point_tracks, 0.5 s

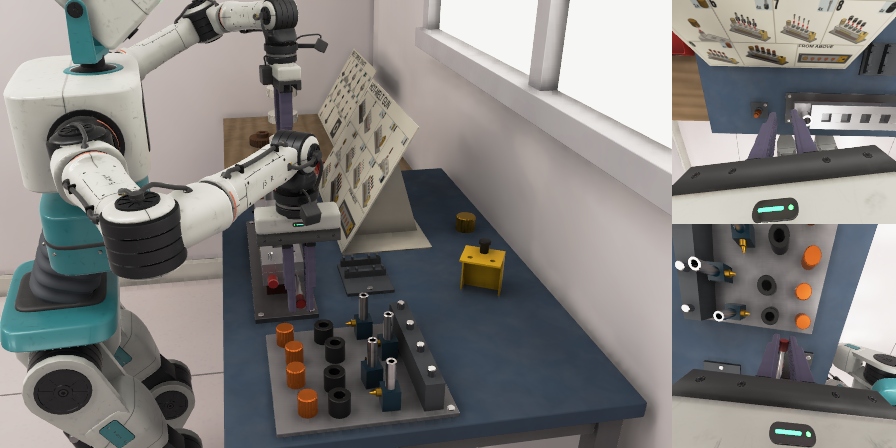R -58 128 1081, 1 90 43, -99 8 -14, 17. L -111 -185 1425, 1 90 43, 32 40 -86, 26. Base. Camera 627, -1 -90 -43
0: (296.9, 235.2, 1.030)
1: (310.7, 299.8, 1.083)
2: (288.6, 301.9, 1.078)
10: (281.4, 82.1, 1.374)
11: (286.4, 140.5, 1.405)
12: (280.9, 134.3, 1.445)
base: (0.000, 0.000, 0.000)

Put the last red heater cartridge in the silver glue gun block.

0: (294.5, 224.6, 1.063)
1: (303.2, 288.1, 1.116)
2: (291.5, 289.2, 1.113)
